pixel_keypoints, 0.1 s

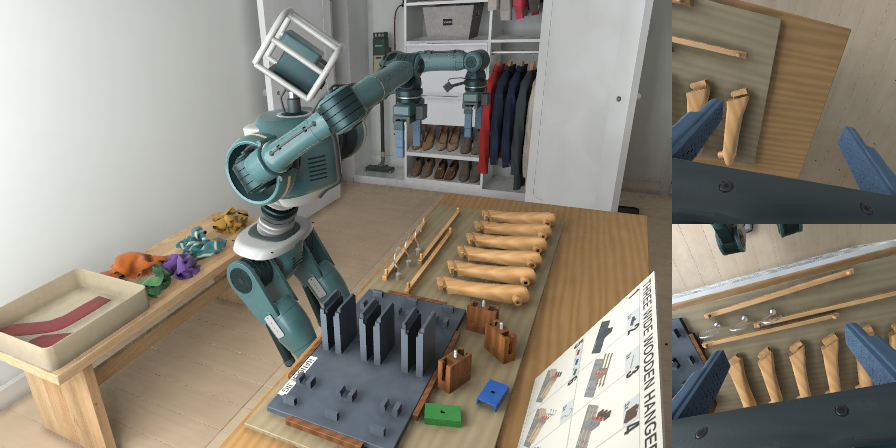R 194 -205 1391, 5 92 40, 48 -37 80, 110. L 437 -303 1663, 5 92 40, 48 -37 80, 110. Base. Camera 678, -6 -92 -40

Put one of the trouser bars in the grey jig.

R571316500562393500580375500 L637300500640350500630364500 B504506504
